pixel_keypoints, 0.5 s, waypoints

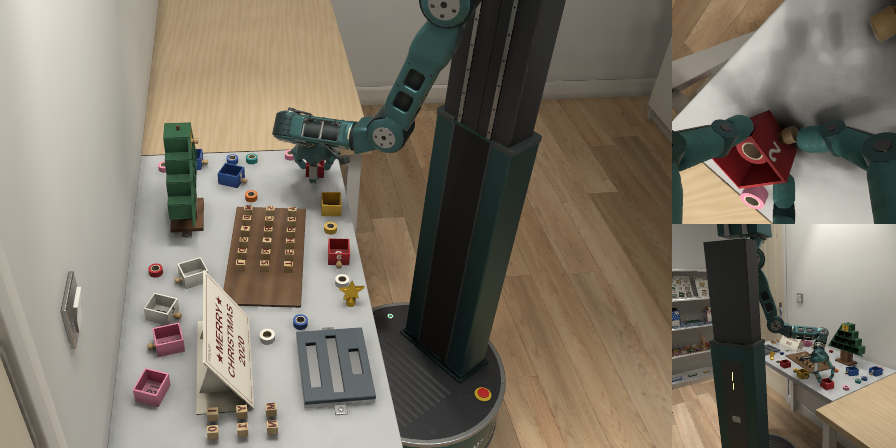R -57 -141 2022, -2 51 86, -89 38 -25, 43, tips 0 -35 152, 17 10 148, -30 17 151. Base. Camera 1228, 4 -76 -64

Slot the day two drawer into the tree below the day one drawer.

R476366487483402488467413488t500511497i499500500m513492496 B500500500
